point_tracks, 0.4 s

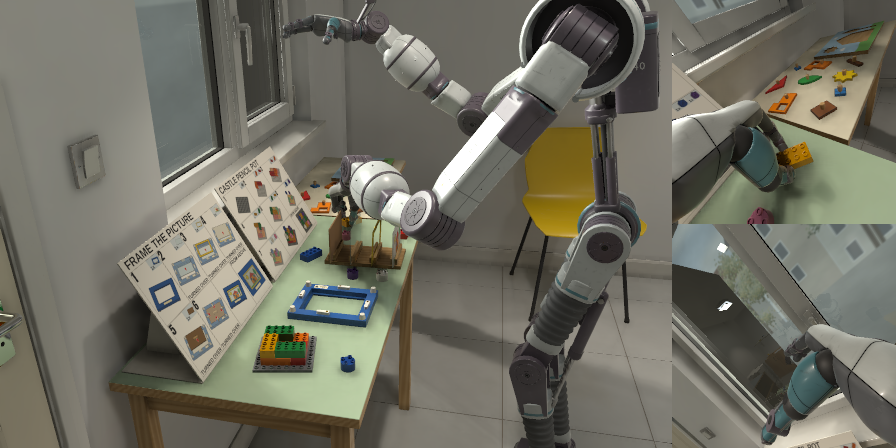R -88 -573 1810, -50 53 -68, -86 -34 38, 119, tips 21 -14 152, 30 130 154, 6 130 155. L 37 -18 1963, 14 86 50, 63 31 -71, 12, tips 21 -34 153, 25 -79 155, 9 -54 82. Camera 1510, -3 -92 -38
0: (326.3, 22.2, 1.892)
1: (325.6, 39.1, 1.784)
2: (286.9, 29.2, 1.836)
3: (0.021, -0.014, 0.152)
4: (0.030, 0.130, 0.154)
5: (0.006, 0.130, 0.155)
10: (341.3, 185.2, 1.903)
11: (349.3, 219.1, 1.951)
12: (343.0, 216.1, 1.974)
13: (0.021, -0.034, 0.153)
14: (0.025, -0.079, 0.155)
15: (0.009, -0.054, 0.082)

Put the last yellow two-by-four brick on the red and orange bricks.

0: (326.4, 22.0, 1.892)
1: (325.7, 38.9, 1.784)
2: (287.0, 29.0, 1.836)
10: (339.6, 159.6, 1.834)
11: (346.4, 194.6, 1.888)
12: (341.9, 193.0, 1.901)
13: (0.024, -0.052, 0.148)
14: (0.026, -0.061, 0.150)
15: (0.009, -0.055, 0.079)
